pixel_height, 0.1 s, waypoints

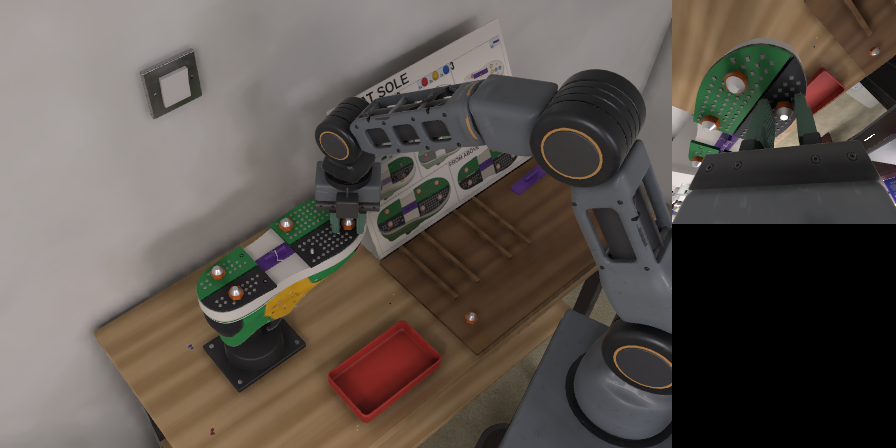R 10 892 754, 0 100 0, 100 0 -5, 27. Camera 1118, -1 77 64, 100 1 0

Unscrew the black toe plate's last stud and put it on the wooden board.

R347218226500607500500
